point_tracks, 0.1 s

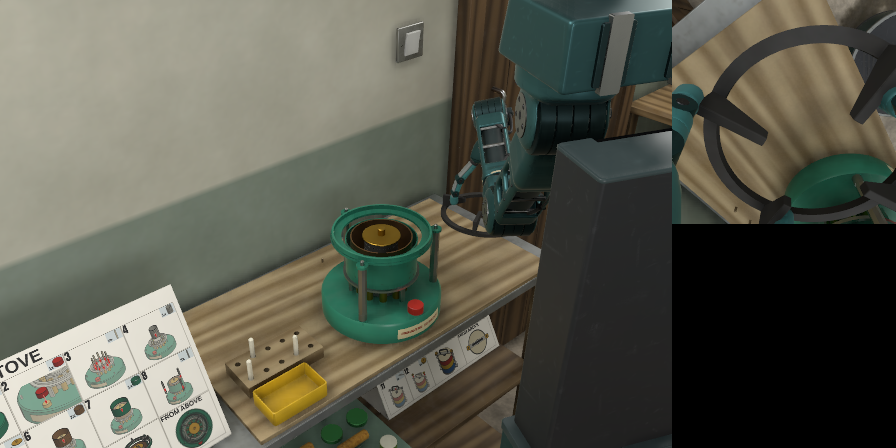R 353 -64 1588, 3 85 53, -41 50 -76, 140, tips 0 -75 157, 69 40 151, -69 40 152. Base. Camera 1008, -3 -84 -54
0: (492.2, 148.6, 1.524)
1: (495.7, 180.0, 1.649)
2: (479.0, 212.3, 1.527)
3: (0.000, -0.075, 0.157)
4: (0.069, 0.040, 0.151)
5: (-0.069, 0.040, 0.152)
base: (0.000, 0.000, 0.000)

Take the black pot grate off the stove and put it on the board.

0: (495.1, 167.0, 1.555)
1: (499.2, 197.9, 1.673)
2: (481.2, 227.4, 1.565)
3: (0.000, -0.046, 0.162)
4: (0.062, 0.036, 0.153)
5: (-0.058, 0.033, 0.155)
